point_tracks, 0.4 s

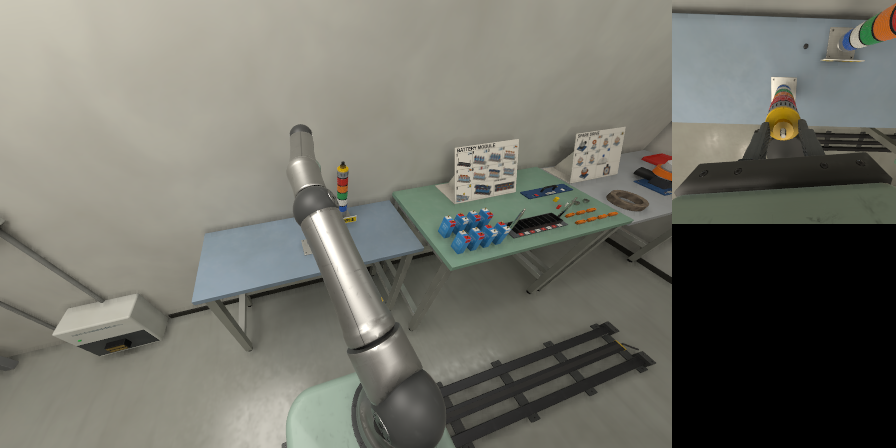R -114 -125 890, 0 72 69, 92 -26 28, 40. Base. Camera 1590, 0 -72 -69
0: (303.3, 164.3, 0.807)
1: (299.0, 193.3, 0.882)
2: (313.4, 189.9, 0.898)
base: (0.000, 0.000, 0.000)

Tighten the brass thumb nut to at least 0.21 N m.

0: (303.1, 164.1, 0.806)
1: (299.7, 194.3, 0.876)
2: (312.2, 188.6, 0.903)
